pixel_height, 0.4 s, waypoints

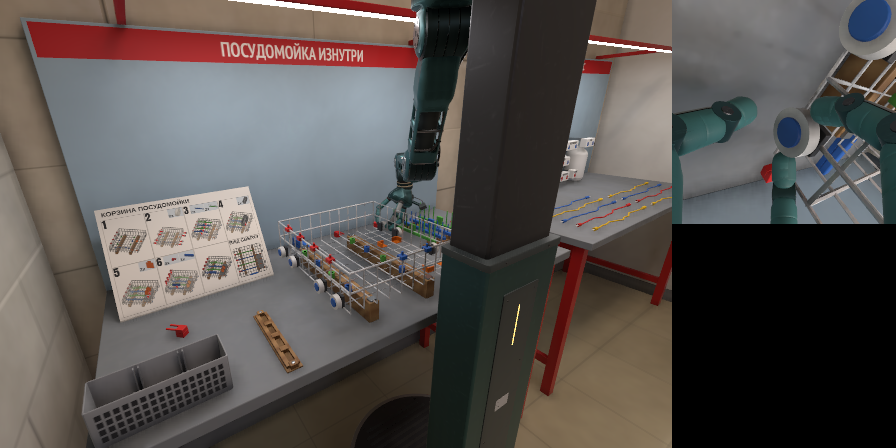R 176 430 1160, -51 81 -29, -71 -59 -39, 43, tips 0 -30 152, 26 15 152, -26 15 152. Base. Camera 505, -1 34 94, 100 4 0

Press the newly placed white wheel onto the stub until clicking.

R388222075500500500504t500499500i502501500m498501500 B500500500
